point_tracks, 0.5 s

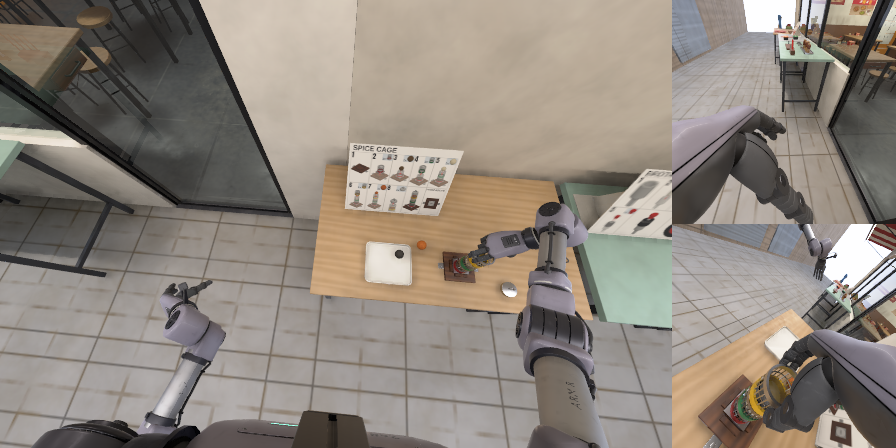R 505 112 786, 0 36 93, -99 11 -4, 60, tips 16 9 124, 24 85 125, 5 85 125, -11 40 66, -27 38 59. L -466 199 743, -1 -24 97, 98 -17 -3, 96, tips 15 12 123, 26 -105 124, 5 -106 125, -16 -106 122, -40 -102 103. Base. Camera 963, 0 -36 -93
0: (508.6, 246.5, 0.674)
1: (495.4, 254.6, 0.787)
2: (472.4, 257.4, 0.784)
3: (0.016, 0.009, 0.124)
4: (0.024, 0.085, 0.125)
5: (0.005, 0.085, 0.125)
6: (-0.011, 0.040, 0.066)
7: (-0.027, 0.038, 0.059)
10: (163.1, 307.4, 0.627)
11: (207.2, 282.2, 0.741)
12: (172.4, 288.2, 0.745)
13: (0.015, 0.012, 0.123)
14: (0.026, -0.105, 0.124)
15: (0.005, -0.106, 0.125)
16: (-0.016, -0.106, 0.122)
17: (-0.040, -0.102, 0.103)
base: (0.000, 0.000, 0.000)

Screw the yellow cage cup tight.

0: (508.6, 246.4, 0.673)
1: (492.1, 255.0, 0.786)
2: (475.8, 256.9, 0.784)
3: (0.016, 0.028, 0.122)
4: (0.023, 0.074, 0.124)
5: (0.005, 0.074, 0.124)
6: (-0.011, 0.040, 0.064)
7: (-0.027, 0.038, 0.057)
